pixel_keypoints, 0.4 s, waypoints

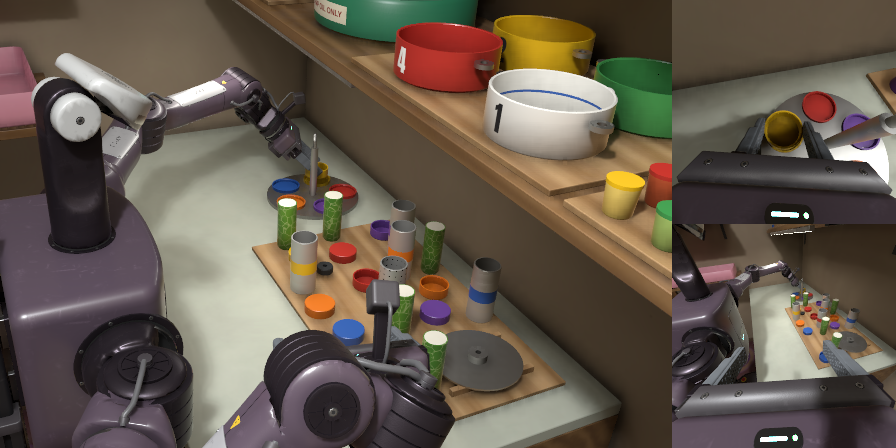R 2 124 788, -22 -15 96, 97 -7 22, 110. L -49 -139 1800, 66 61 44, 11 50 -86, 53. Base. Camera 827, 5 -87 -50

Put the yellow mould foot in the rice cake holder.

R533740500440688500561669500 L444361500481421503478404498 B500500500
